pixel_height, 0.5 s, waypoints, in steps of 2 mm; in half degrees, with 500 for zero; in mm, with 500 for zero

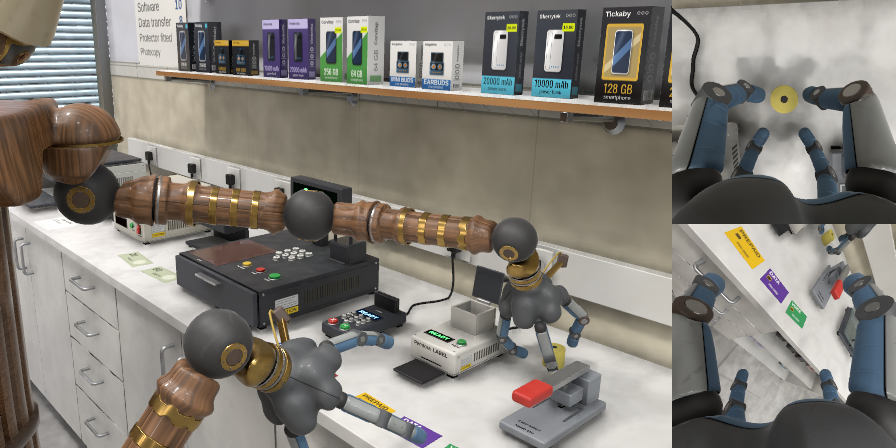R 32 521 873, 60 62 50, 70 -10 -71, 195, tips 0 -110 179, 109 0 179, 0 109 179, -109 0 179. L 431 598 1256, 37 88 29, 93 -33 -18, 78, tips 0 49 179, 49 0 179, 0 -48 179, -48 0 179. Camera 1531, 0 26 96, 100 0 0

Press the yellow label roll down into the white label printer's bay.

R356410505500500500500 L544353456500500500480t500489498i489500498m500511498r511500498
